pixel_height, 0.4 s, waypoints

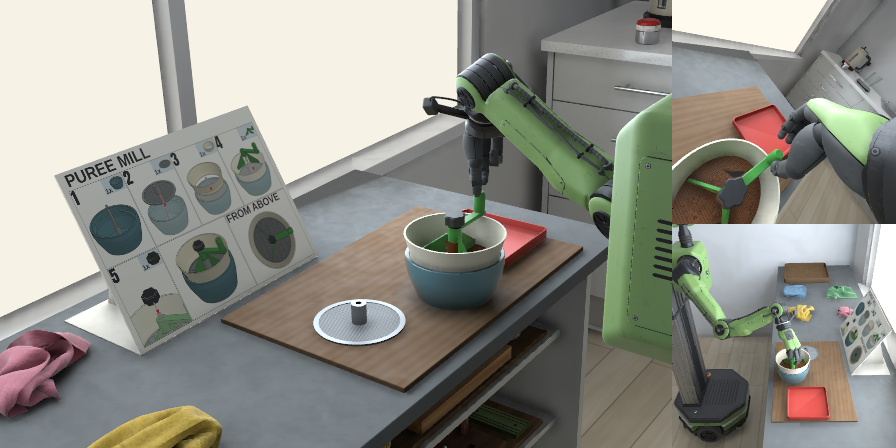R 205 584 1499, 0 100 0, 19 0 98, 37, tips 15 21 124, 24 72 126, 6 73 125, -10 40 66. Base. Camera 764, -2 40 92, 100 5 0

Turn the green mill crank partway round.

R477195156501501501486t500506500i500491500m500492500r500500500 B500500500
